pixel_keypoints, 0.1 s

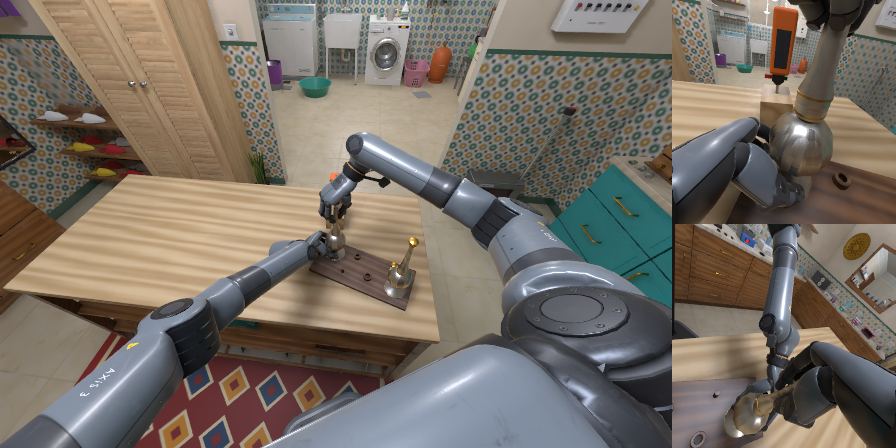R 0 -21 725, 0 66 76, -91 32 -28, 7, tips 16 35 122, 25 59 124, 6 58 124, -13 40 62. L -10 94 861, 69 48 55, 8 70 -71, 25, tips 21 -18 124, 26 -73 124, 6 -44 69, -13 -42 61. Base. Camera 738, 0 -66 -75

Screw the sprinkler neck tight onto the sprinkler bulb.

R499442505502488499496488509t504523491i499489496m500488494r500500497 L471519510496547515495537503t496490498i500506499m500500500r500500499 B500500500
